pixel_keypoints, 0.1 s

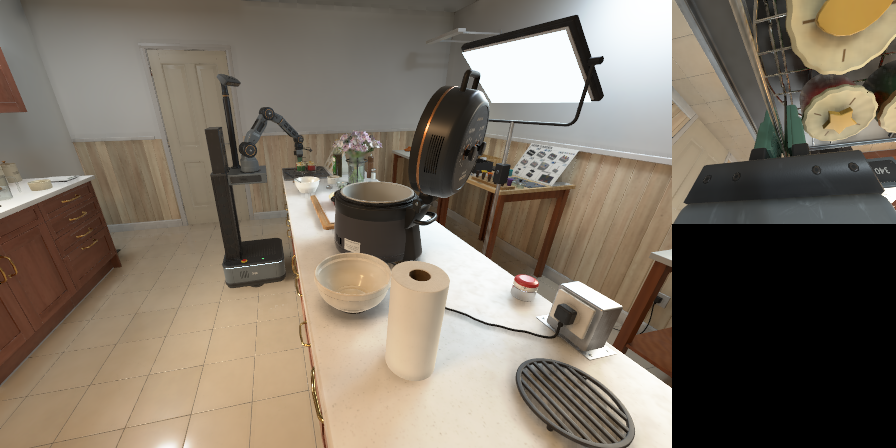R -318 -552 2470, 1 92 39, 21 38 -90, 11. Base. Camera 545, -1 -92 -40

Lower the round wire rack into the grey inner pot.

R462385500463406497463406504 B500500500
